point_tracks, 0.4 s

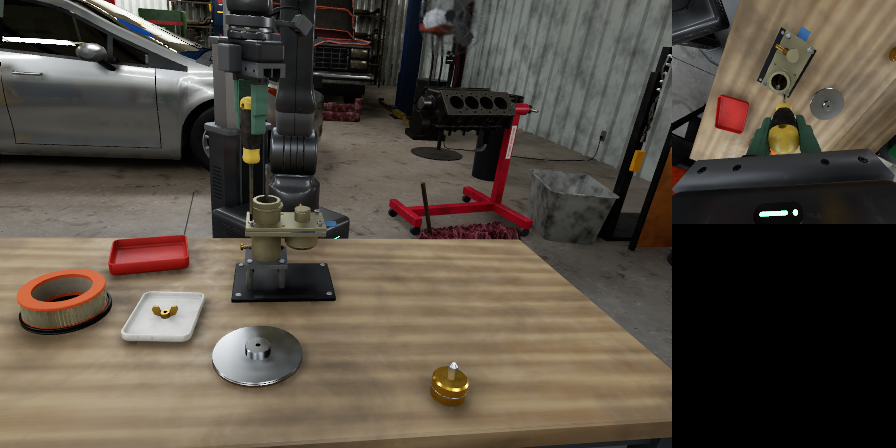R -131 -154 708, -7 92 39, 67 33 -67, 32. Base. Camera 439, 7 -92 -39
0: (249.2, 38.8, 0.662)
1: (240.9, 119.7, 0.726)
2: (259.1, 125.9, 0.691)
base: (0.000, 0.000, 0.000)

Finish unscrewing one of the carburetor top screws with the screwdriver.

0: (249.3, 35.5, 0.660)
1: (237.0, 118.5, 0.710)
2: (262.8, 121.3, 0.703)
